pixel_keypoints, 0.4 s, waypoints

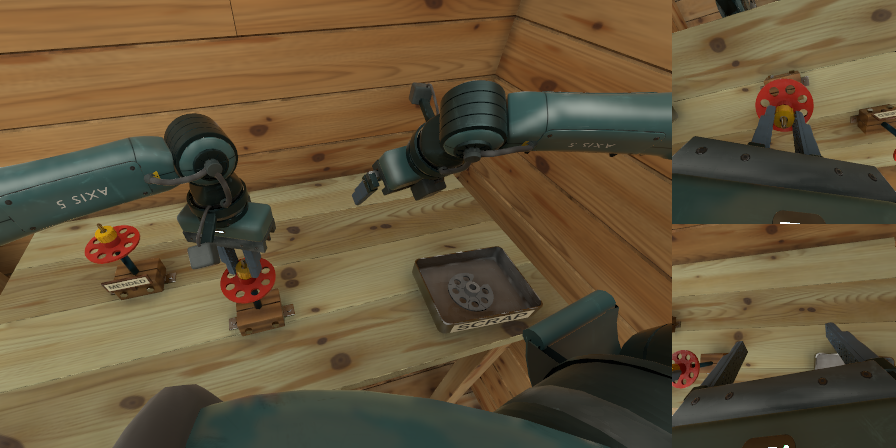R 91 -61 516, -23 21 95, 91 -30 29, 110. L -142 66 481, 1 70 72, -98 -13 13, 25. Base. Head -25 46. Camera 1353, 0 -70 -71

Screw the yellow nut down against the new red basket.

R590399500 L386478498390558500425566498 B500500500 E502498
